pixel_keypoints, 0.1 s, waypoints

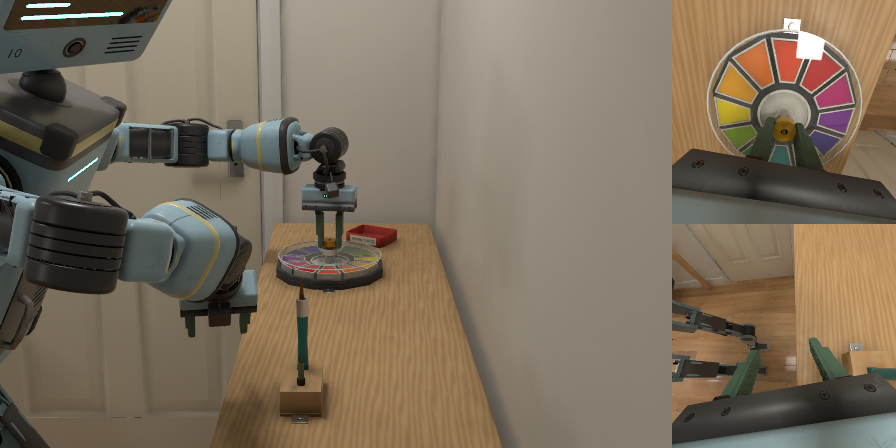R -182 157 1441, -11 58 81, 98 -5 17, 68. L -13 38 2002, 0 97 26, -99 -4 15, 27. Base. Camera 621, 0 -97 -26

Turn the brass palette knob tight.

R383589500353654500410648500 L493443498487523502500528495 B500500500
